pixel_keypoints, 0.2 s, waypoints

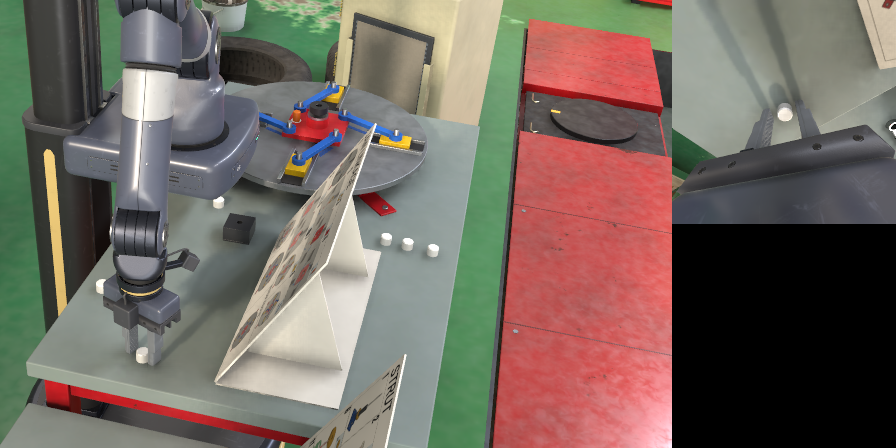R -297 194 1446, -9 82 56, 85 36 -39, 35. Base. Camera 1011, 9 -83 -56

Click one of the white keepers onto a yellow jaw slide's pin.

R306594500302681495312690504 B500500500
